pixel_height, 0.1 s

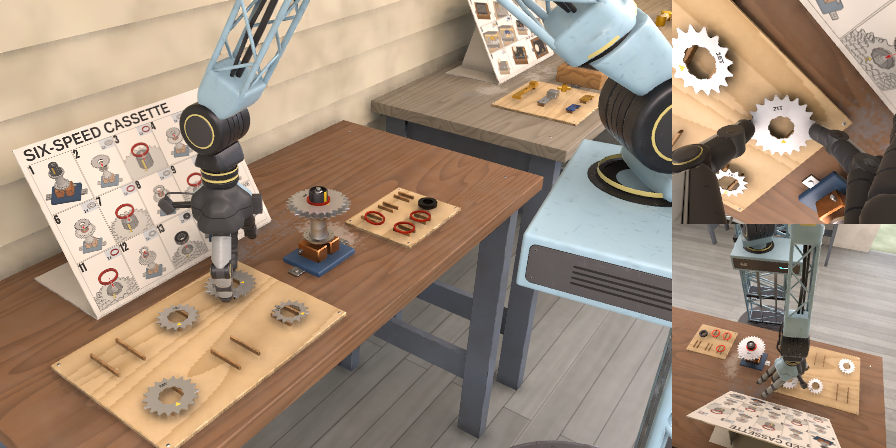R -187 663 988, 0 100 0, -2 0 100, 66, tips 0 -48 175, 30 124 158, 0 41 178, -30 121 160. Camera 693, 0 50 87, 100 0 0

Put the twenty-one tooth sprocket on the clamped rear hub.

R228272029500500500476t500509499i500492506m500488498r500494505
